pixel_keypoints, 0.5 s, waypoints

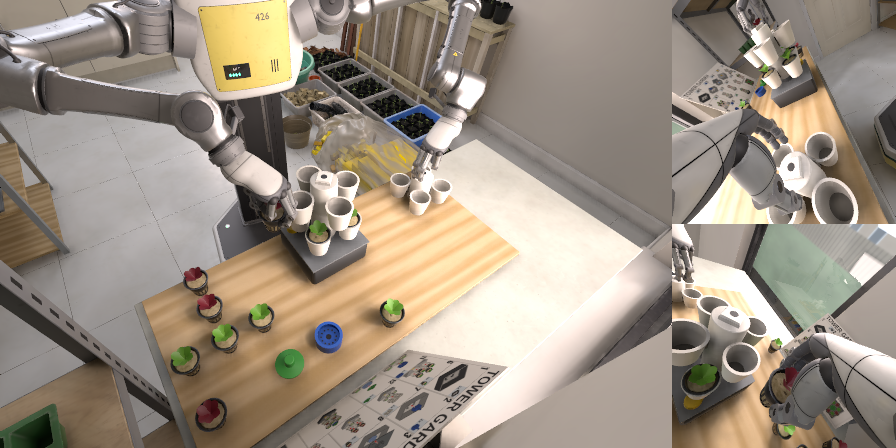R -127 -19 718, -2 65 76, 90 34 -26, 39, tips 14 20 134, 26 76 136, 7 75 136, -11 46 60. L 259 -165 1027, -3 65 76, 58 -61 54, 75, tips 11 -5 134, 26 -96 135, 7 -97 136, -11 -43 71. Camera 795, 3 -65 -76

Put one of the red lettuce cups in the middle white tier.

R463331455457408458476419463t500512498i499495499m500493498r500500500 L598362500596400502579428498t500500500i500500500m500500500r500500500
